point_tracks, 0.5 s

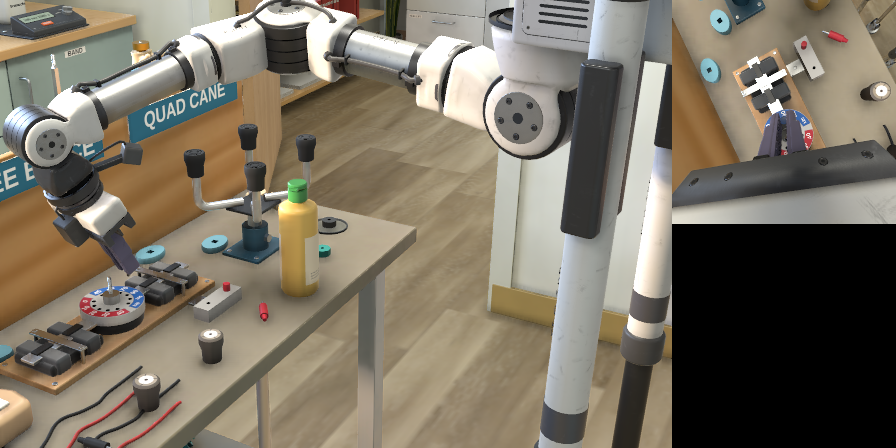R -284 50 1223, 31 69 65, 72 28 -64, 9. Base. Camera 641, -1 -91 -41
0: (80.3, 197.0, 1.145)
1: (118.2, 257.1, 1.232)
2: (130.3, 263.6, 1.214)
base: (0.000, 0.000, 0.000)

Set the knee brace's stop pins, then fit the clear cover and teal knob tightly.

0: (78.4, 208.8, 1.150)
1: (117.6, 268.8, 1.235)
2: (126.1, 273.6, 1.222)
